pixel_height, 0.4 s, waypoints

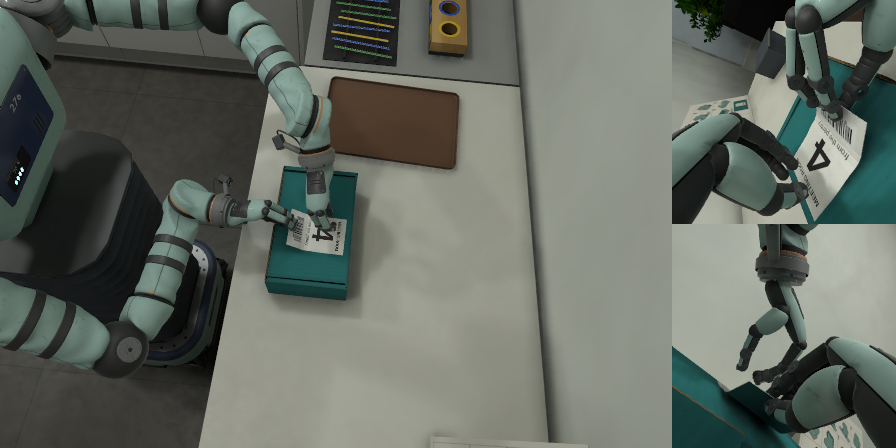R -61 838 389, 83 54 -15, 51 -84 -20, 0, tips 13 33 104, 19 41 105, 3 44 104. L 11 825 394, 33 94 -10, 8 8 99, 13, tips 13 -26 104, 17 -52 105, 3 -52 106. Base. Camera 941, 3 91 42, 100 -3 0

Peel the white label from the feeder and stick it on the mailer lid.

R289223098500500500500t502510496i498493497m500497499 L324230090500500500501t500500500i500500500m500499499 B500500500
